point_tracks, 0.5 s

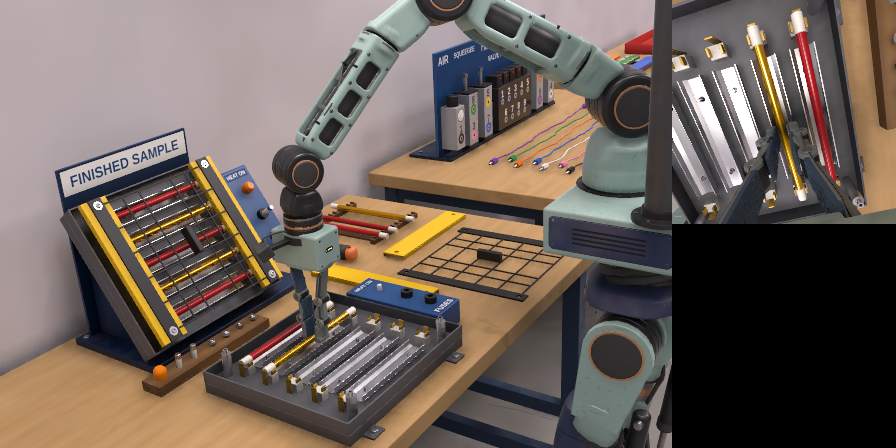R -36 174 1390, 9 93 35, -80 -15 59, 15. Base. Camera 714, -8 -93 -36
0: (306.8, 261.4, 1.348)
1: (322.0, 328.8, 1.380)
2: (305.8, 324.2, 1.400)
base: (0.000, 0.000, 0.000)

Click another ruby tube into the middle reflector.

0: (305.9, 251.7, 1.344)
1: (322.5, 319.8, 1.375)
2: (304.0, 314.8, 1.398)
